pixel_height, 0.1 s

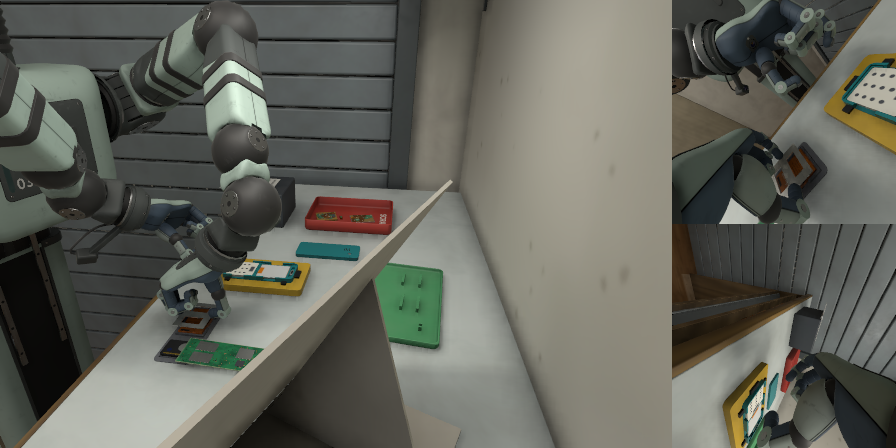R -205 320 614, 76 64 -11, 14 1 99, 28, tips 13 11 90, 13 67 92, 5 37 62, -8 34 55. L -192 364 493, 0 100 -1, 99 0 -14, 23, tips 13 -15 91, 13 -63 91, 6 -37 56, -8 -35 49. Base. Camera 376, 0 41 91, 100 -1 0

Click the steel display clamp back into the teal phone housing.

R207248055500500500501t500500500i500500500m500500500r500500500 L198310019500500500485t500498499i500504499m500500500r500500500 B500500500
